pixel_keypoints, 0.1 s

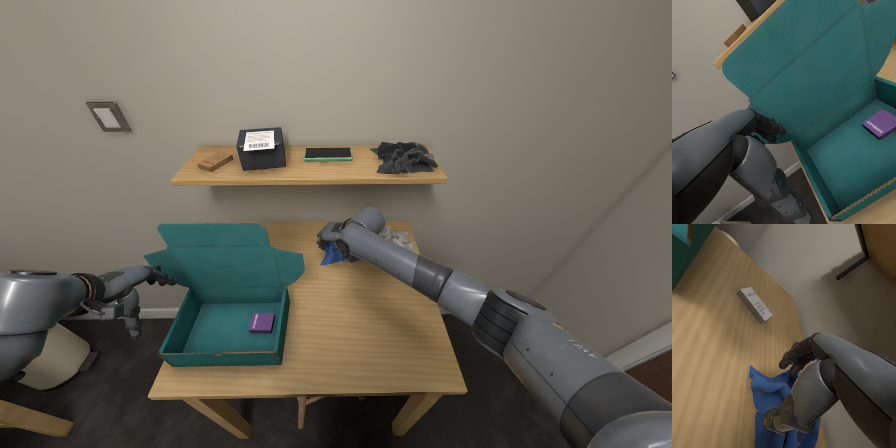R -5 83 826, 7 57 82, -86 -38 33, 61, tips 17 8 124, 27 85 125, 6 85 125, -16 85 121. L -391 171 536, -1 74 67, 0 67 -74, 96, tips 16 13 122, 29 -106 123, 6 -107 125, -18 -107 121. Base. Head 0 42. Camera 1461, 0 -74 -67

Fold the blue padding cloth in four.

R491506520504541522486529516t500500500i500500500m500500500r500500500 L285566500t500500500i500501500m500500500r500500500 B500500500 E499500
